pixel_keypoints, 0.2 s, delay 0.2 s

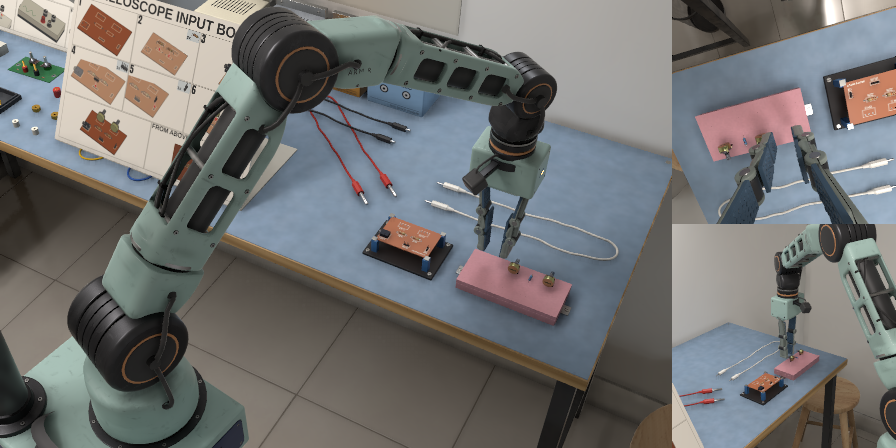R 243 24 1264, 1 72 69, -87 -33 36, 23. Base. Camera 1752, -1 -72 -69

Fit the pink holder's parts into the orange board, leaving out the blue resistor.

R690452501693547501665533501 B500500500
